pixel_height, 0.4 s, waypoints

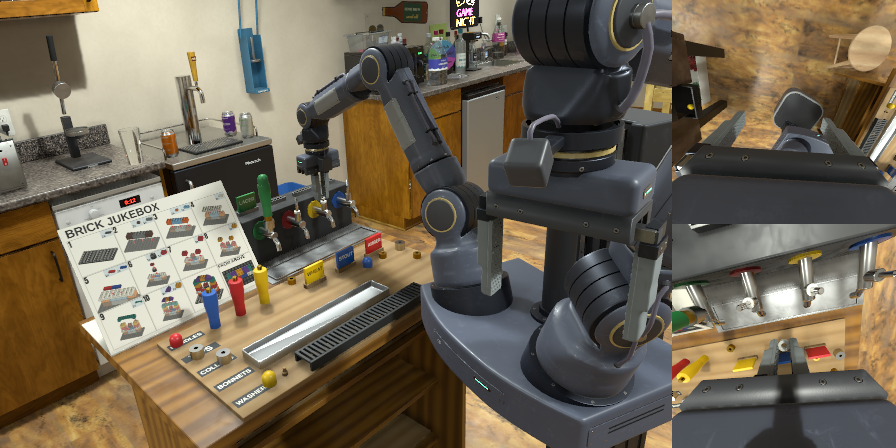R -81 484 1408, 0 100 0, 81 0 59, 16. L 167 246 396, 0 100 0, -73 0 69, 110. Base. Camera 674, -3 38 93, 100 8 0

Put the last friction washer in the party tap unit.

R345172202500500500494 L556297429 B500500500
